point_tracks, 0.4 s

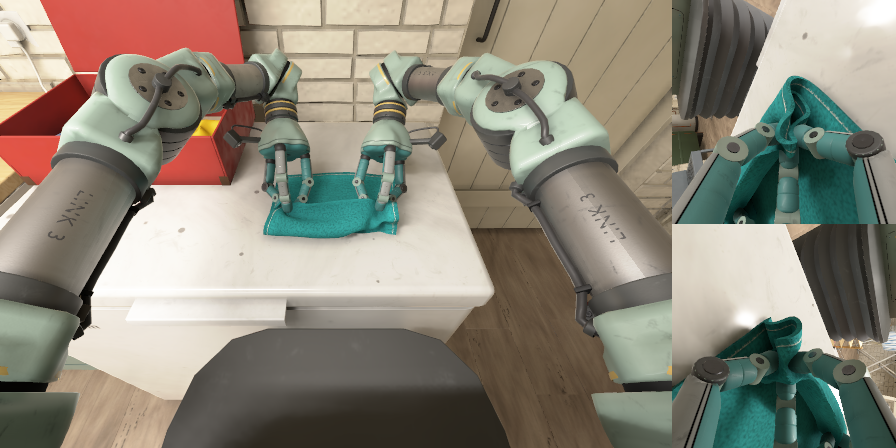R 78 -34 518, -12 99 -7, -83 -14 -54, 7, tips 0 -12 143, 9 6 144, -9 8 144. L -81 -36 516, 12 99 -7, -83 14 54, 6, tips 0 16 143, 8 1 147, -9 0 147. Base. Head 0 48. Camera 400, 0 -66 -75
0: (385.8, 139.5, 0.527)
1: (384.0, 205.4, 0.525)
2: (372.9, 202.7, 0.511)
3: (0.000, -0.012, 0.143)
4: (0.009, 0.006, 0.144)
5: (-0.009, 0.008, 0.144)
10: (282.8, 138.1, 0.525)
11: (284.3, 204.2, 0.523)
12: (295.2, 201.7, 0.509)
13: (0.000, 0.016, 0.143)
14: (0.008, 0.001, 0.147)
15: (-0.009, 0.000, 0.147)
base: (0.000, 0.000, 0.000)
head: (0.001, 0.839)

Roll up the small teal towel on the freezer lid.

0: (386.0, 138.9, 0.528)
1: (382.8, 204.3, 0.524)
2: (374.6, 202.3, 0.514)
3: (0.000, -0.013, 0.143)
4: (0.008, 0.004, 0.142)
5: (-0.007, 0.005, 0.142)
10: (282.8, 138.2, 0.525)
11: (285.2, 204.1, 0.523)
12: (293.9, 202.1, 0.511)
13: (0.000, 0.015, 0.143)
14: (0.003, -0.001, 0.141)
15: (-0.003, -0.002, 0.141)
